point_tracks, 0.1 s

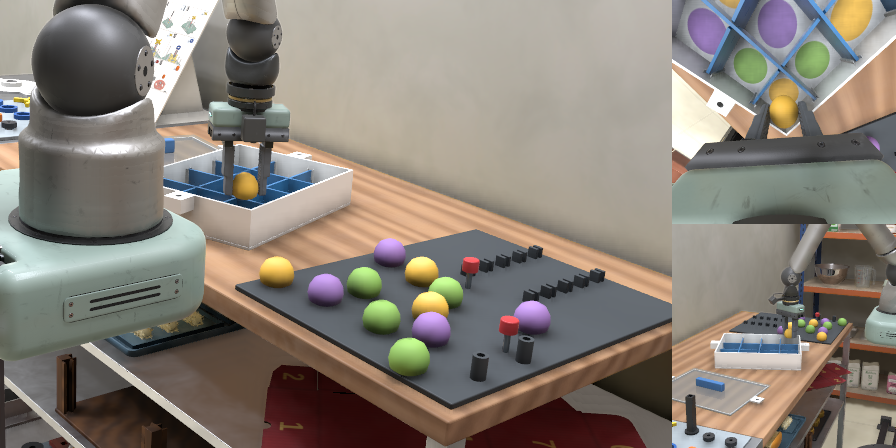R -135 -55 1484, -9 95 31, 96 0 28, 39. Base. Camera 499, 8 -95 -31
0: (248.5, 105.1, 1.447)
1: (223.6, 185.2, 1.475)
2: (263.2, 185.4, 1.492)
base: (0.000, 0.000, 0.000)

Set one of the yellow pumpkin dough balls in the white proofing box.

0: (248.5, 106.4, 1.447)
1: (224.0, 186.4, 1.476)
2: (262.8, 186.6, 1.493)
